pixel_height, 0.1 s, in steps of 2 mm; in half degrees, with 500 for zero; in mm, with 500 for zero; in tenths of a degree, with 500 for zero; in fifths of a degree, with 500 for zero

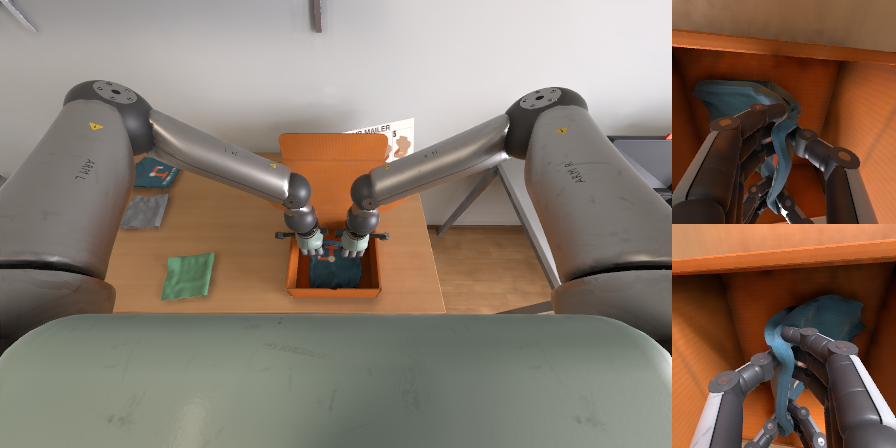R 48 680 304, -6 99 14, 1 14 -99, 4, tips 0 -9 143, 23 6 144, 0 13 147, -23 9 145. L -69 680 309, 6 99 15, 0 -15 99, 5, tips 0 9 143, 23 -7 145, 0 -13 147, -23 -8 145. Base. Head 0 60. Camera 1616, 0 87 49, 100 0 0

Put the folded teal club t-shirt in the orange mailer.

R349242462501500500496t500508496i500498499m500491497r500498499 L315241462501500500495t500491496i500502499m500508497r500504499
